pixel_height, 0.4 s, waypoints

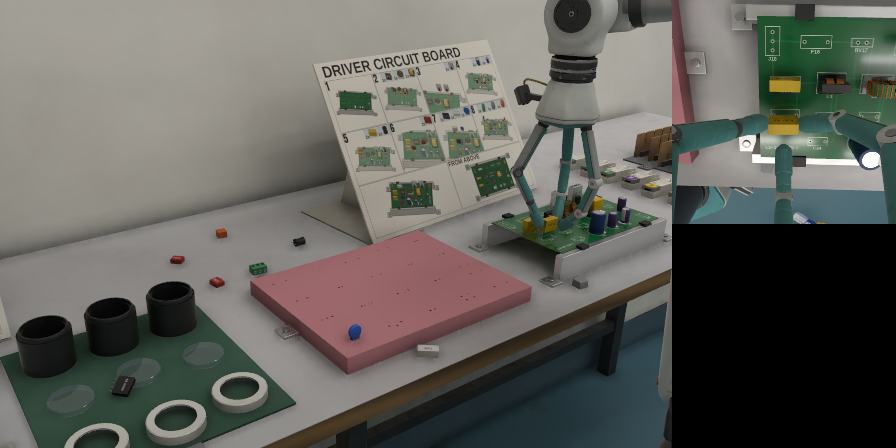R 315 390 946, -1 100 -2, 100 1 9, 25, tips 0 -21 199, 17 10 199, -13 7 198. Base. Camera 457, 0 38 92, 100 0 0

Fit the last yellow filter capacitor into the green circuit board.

R551222062495499492483t500505498i496494498m502499499 B500500500
